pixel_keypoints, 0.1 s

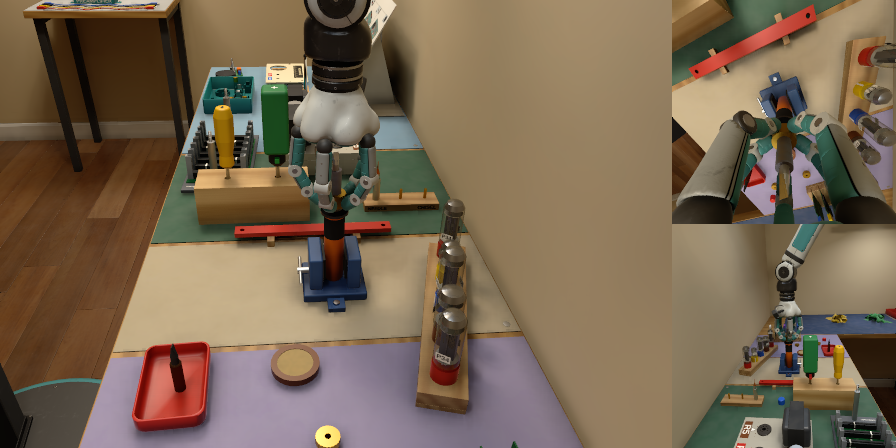R -2 -38 719, -2 84 54, 33 51 -79, 23, tips 0 -19 146, 19 -6 146, 11 16 146, -11 16 146, -18 -6 146. Base. Camera 506, 2 -84 -54

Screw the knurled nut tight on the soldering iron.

R500325499500447492496462507t500516491i480505489m487482487r512484489l521505487
